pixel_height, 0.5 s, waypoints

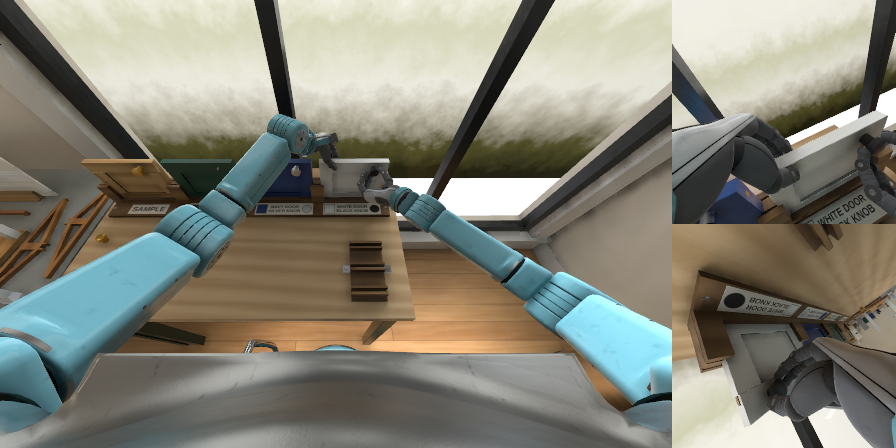R 116 469 495, 0 0 100, -88 48 0, 22, tips 15 29 124, 24 65 125, 7 66 125. L -6 461 532, 42 91 0, 0 0 -100, 13, tips 15 -33 124, 24 -61 125, 6 -61 125. Base. Head 0 56. Camera 632, 0 83 56, 100 0 0

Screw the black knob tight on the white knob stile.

R374173162500500383504t500497500i500502500m500502500 L333163170500500500487t503474490i497515494m499513494 B500500500
